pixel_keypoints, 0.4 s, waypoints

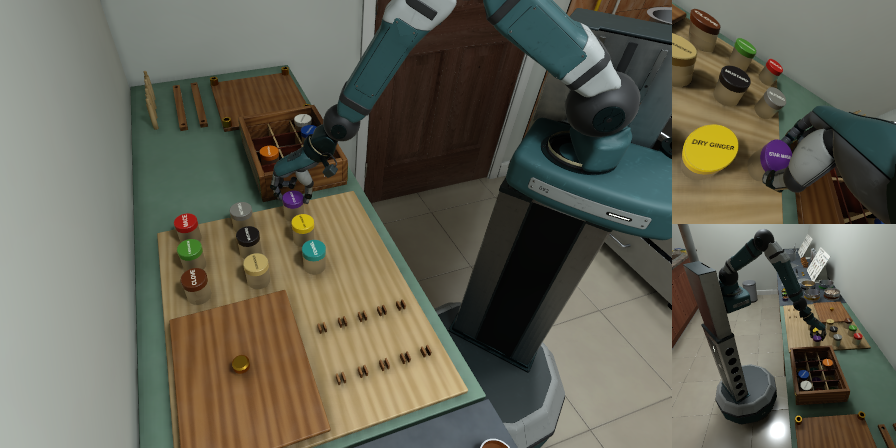R -103 -64 1061, 0 72 70, -98 -13 12, 30, tips 15 15 124, 15 77 125, 6 43 72. Base. Camera 767, 1 -72 -70

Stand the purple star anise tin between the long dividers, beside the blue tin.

R450362457462431461447428459t500506499i500494499m500500496 B500500500
